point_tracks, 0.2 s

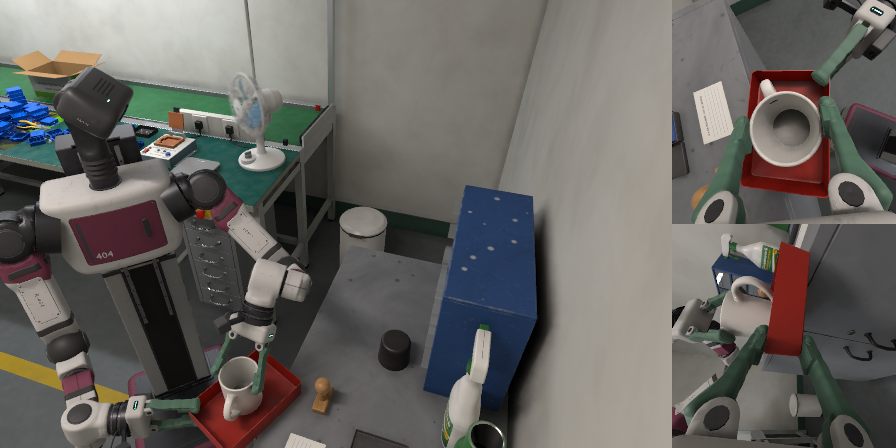R -296 390 909, 98 -1 18, -10 80 59, 36. L -197 306 882, -29 96 4, -90 -28 34, 81. Camera 1743, 0 -80 -61
0: (130.1, 417.0, 0.887)
1: (190.8, 404.3, 0.893)
2: (193.3, 419.0, 0.926)
10: (253.4, 319.1, 0.877)
11: (216.4, 365.8, 0.899)
12: (257.8, 386.2, 0.865)

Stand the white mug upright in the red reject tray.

0: (129.9, 416.9, 0.888)
1: (191.4, 408.9, 0.903)
2: (192.3, 414.3, 0.915)
10: (253.6, 321.7, 0.884)
11: (218.7, 368.9, 0.905)
12: (256.1, 387.4, 0.873)
